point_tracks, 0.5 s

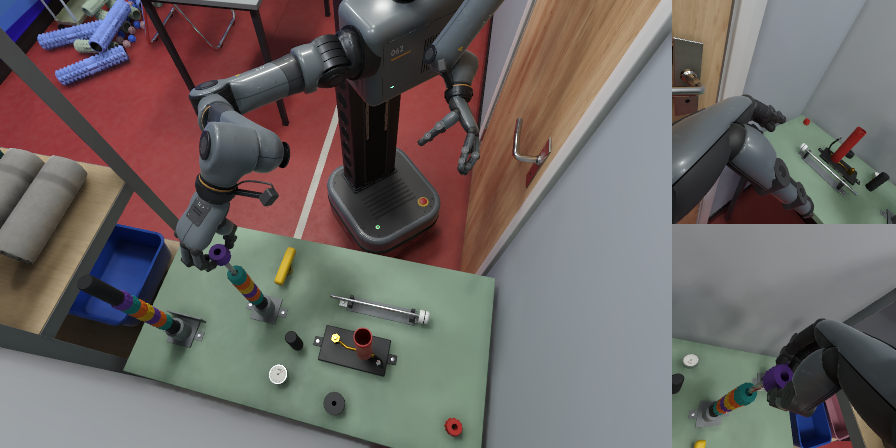R -218 52 741, 3 46 89, -68 66 -32, 31, tips 17 23 123, 26 70 125, 6 70 124, -14 43 56. L 252 -166 946, -56 80 21, -70 -60 40, 96, tips 17 13 122, 29 -106 123, 6 -107 125, -18 -107 121. Base. Camera 1051, -8 -45 -89
0: (195.2, 221.4, 0.634)
1: (227.6, 241.9, 0.749)
2: (206.4, 260.6, 0.732)
3: (0.017, 0.023, 0.123)
4: (0.026, 0.070, 0.125)
5: (0.006, 0.070, 0.124)
6: (-0.014, 0.043, 0.056)
10: (473.9, 109.4, 0.921)
11: (422.3, 140.4, 0.969)
12: (461.8, 166.2, 0.923)
13: (0.017, 0.013, 0.122)
14: (0.029, -0.106, 0.123)
15: (0.006, -0.107, 0.125)
16: (-0.018, -0.107, 0.121)
base: (0.000, 0.000, 0.000)

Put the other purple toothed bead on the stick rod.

0: (197.3, 222.6, 0.633)
1: (226.4, 245.8, 0.746)
2: (211.4, 259.1, 0.734)
3: (0.018, 0.038, 0.120)
4: (0.025, 0.062, 0.123)
5: (0.006, 0.062, 0.122)
6: (-0.013, 0.043, 0.056)
10: (473.8, 109.3, 0.921)
11: (422.3, 140.3, 0.969)
12: (461.7, 166.1, 0.923)
